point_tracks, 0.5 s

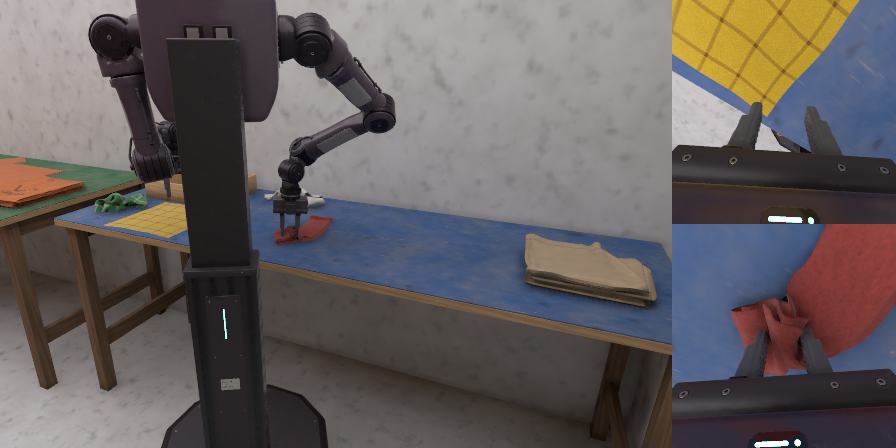R -155 27 1521, -6 94 34, 99 2 14, 35. L -540 -104 1555, -1 94 35, 99 -4 12, 46. Base. Camera 576, 0 -94 -35
0: (289.6, 196.7, 1.480)
1: (280.2, 231.1, 1.517)
2: (296.8, 231.4, 1.525)
10: (172.5, 157.8, 1.513)
11: (186.5, 192.3, 1.559)
12: (166.6, 192.8, 1.551)
base: (0.000, 0.000, 0.000)

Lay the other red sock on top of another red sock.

0: (286.8, 194.3, 1.476)
1: (279.8, 229.2, 1.515)
2: (295.8, 228.7, 1.521)
